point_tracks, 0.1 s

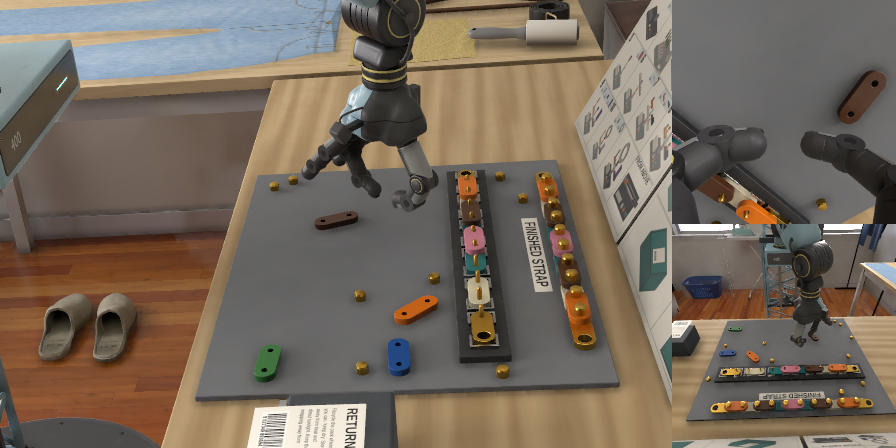R 71 -36 1523, 4 86 51, -71 -34 62, 26, tips 0 -26 158, 30 124 157, 0 23 160, -30 123 159. Camera 1512, -9 -88 -47
0: (384.3, 119.8, 1.462)
1: (397.8, 203.0, 1.509)
2: (373.7, 192.4, 1.537)
3: (0.000, -0.026, 0.158)
4: (0.030, 0.124, 0.157)
5: (0.000, 0.023, 0.160)
6: (-0.030, 0.123, 0.159)

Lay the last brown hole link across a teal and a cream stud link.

0: (364.3, 116.7, 1.478)
1: (376.3, 199.7, 1.524)
2: (356.7, 187.3, 1.557)
4: (0.030, 0.125, 0.157)
5: (0.000, 0.024, 0.160)
6: (-0.030, 0.125, 0.156)
